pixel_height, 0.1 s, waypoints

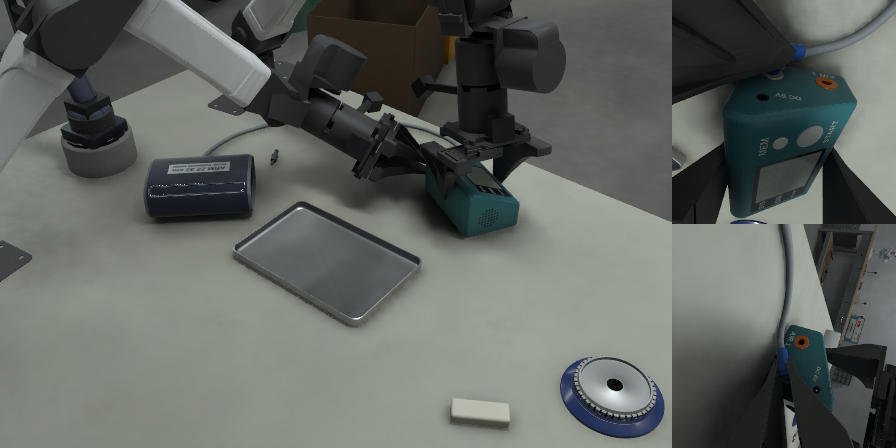R 113 541 810, 86 41 -30, 48 -86 18, 9. L 157 529 748, 9 97 -22, 95 -2 32, 74. Camera 564, -2 62 79, 100 3 0

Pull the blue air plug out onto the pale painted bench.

R395123023514464504496 L468183035501500499493
